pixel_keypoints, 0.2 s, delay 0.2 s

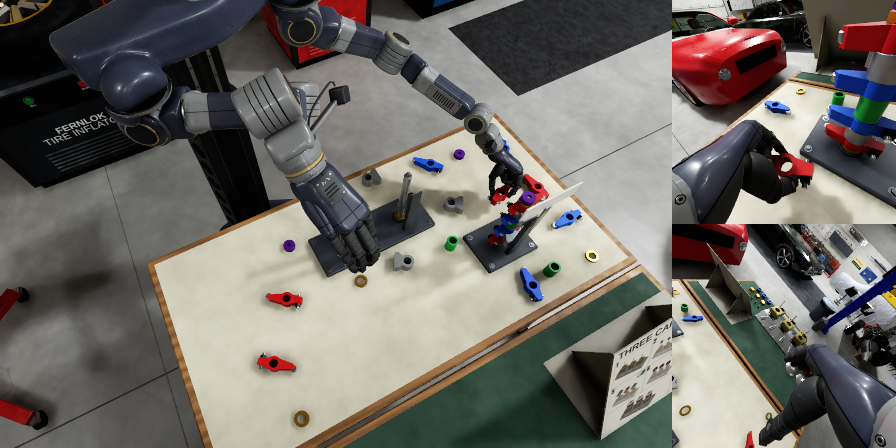R 13 12 657, 2 49 87, 73 58 -35, 96, tips 15 -12 123, 21 106 124, 4 106 125, -13 107 122, -28 104 102. L 489 -92 1231, -6 84 54, -98 -14 11, 18, tips 15 -23 124, 15 -68 125, 6 -44 65, -10 -41 58, -21 -40 52. Base. Camera 1094, -2 -49 -87

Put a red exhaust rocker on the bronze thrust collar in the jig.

R507446500481479500535544500 L663378445646436449654438449t501483496i502517496m500500499r500499499l500500500 B500500500
